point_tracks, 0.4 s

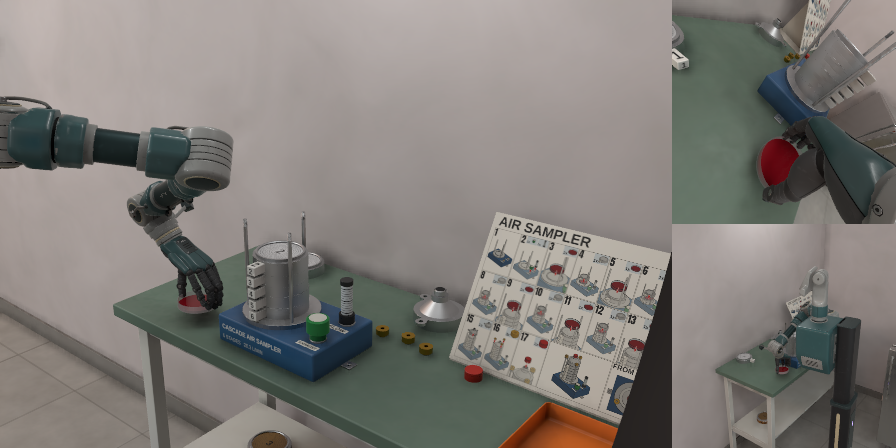R -295 156 1657, 0 93 36, 88 16 -44, 79, tips 16 1 125, 21 94 126, 4 96 125, -12 92 121, -28 93 108. Base. Camera 772, -1 -94 -35
0: (194.5, 243.9, 1.614)
1: (180.3, 290.5, 1.679)
2: (217.0, 300.0, 1.635)
3: (0.016, 0.001, 0.125)
4: (0.021, 0.094, 0.126)
5: (0.004, 0.096, 0.125)
6: (-0.012, 0.092, 0.121)
7: (-0.028, 0.093, 0.108)
base: (0.000, 0.000, 0.000)

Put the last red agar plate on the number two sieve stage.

0: (194.5, 200.1, 1.575)
1: (180.4, 251.8, 1.629)
2: (217.2, 255.8, 1.607)
3: (0.015, 0.017, 0.125)
4: (0.021, 0.088, 0.127)
5: (0.004, 0.090, 0.125)
6: (-0.012, 0.088, 0.122)
